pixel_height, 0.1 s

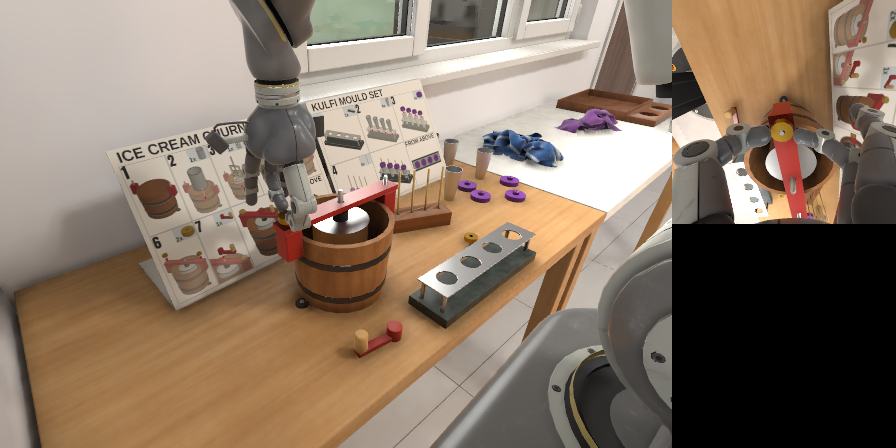R -79 309 531, 0 100 0, -46 0 89, 27, tips 0 -28 157, 30 94 176, 0 22 159, -30 96 176. Camera 503, 0 52 85, 100 1 0

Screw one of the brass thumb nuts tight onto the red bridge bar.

R297202212500500500516t500493501i500518490m500509500r500516491
